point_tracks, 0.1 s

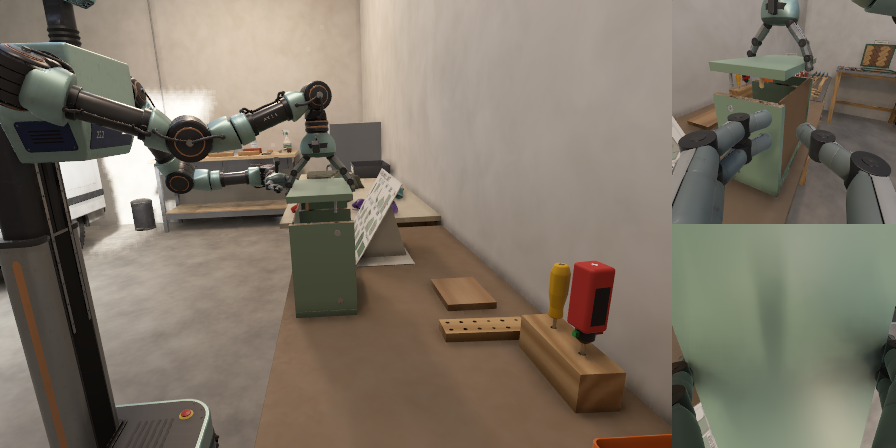R -41 -89 1023, 5 97 25, -100 5 -2, 126, tips 0 -82 141, 12 82 141, -12 82 141. L -164 -119 1277, 38 28 -88, -92 14 -36, 21, tips 0 20 146, 12 -19 147, -12 -18 147. Base. Camera 458, -4 -97 -25
0: (316.7, 142.5, 0.993)
1: (347.1, 187.8, 1.025)
2: (291.4, 190.5, 1.022)
3: (0.000, -0.082, 0.141)
4: (0.012, 0.082, 0.141)
5: (-0.012, 0.082, 0.141)
10: (275.6, 179.7, 1.382)
11: (278.7, 187.1, 1.269)
12: (290.9, 185.8, 1.284)
13: (0.000, 0.020, 0.146)
14: (0.012, -0.019, 0.147)
15: (-0.012, -0.018, 0.147)
base: (0.000, 0.000, 0.000)

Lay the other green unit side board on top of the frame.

0: (316.9, 143.7, 0.994)
1: (347.3, 188.9, 1.026)
2: (291.6, 191.6, 1.023)
3: (0.000, -0.048, 0.150)
4: (0.012, 0.056, 0.150)
5: (-0.012, 0.056, 0.150)
10: (275.5, 179.7, 1.382)
11: (278.5, 187.1, 1.269)
12: (290.8, 185.8, 1.284)
14: (0.012, -0.018, 0.147)
15: (-0.012, -0.019, 0.147)
